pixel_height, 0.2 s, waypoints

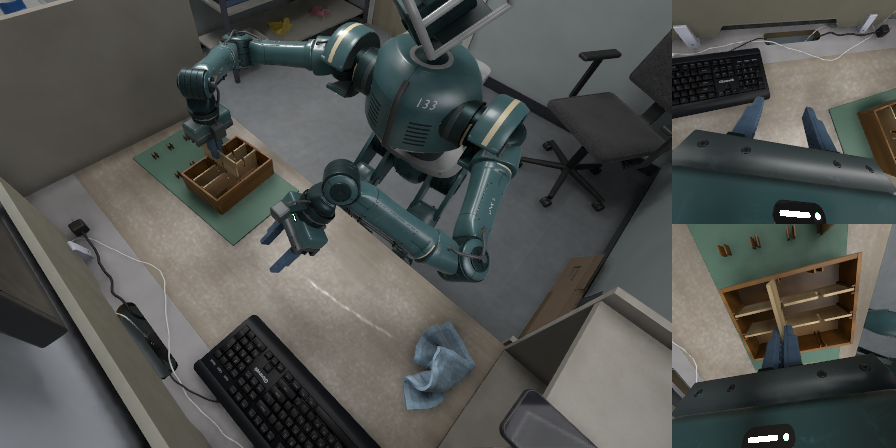R -276 682 667, -1 100 0, 62 0 79, 3. L -86 593 320, -59 77 -24, -38 0 92, 55. Base. Camera 812, 5 83 55, 100 -6 0

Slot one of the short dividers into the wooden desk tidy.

R218156116500500500497 L271252218500501500500 B500500500
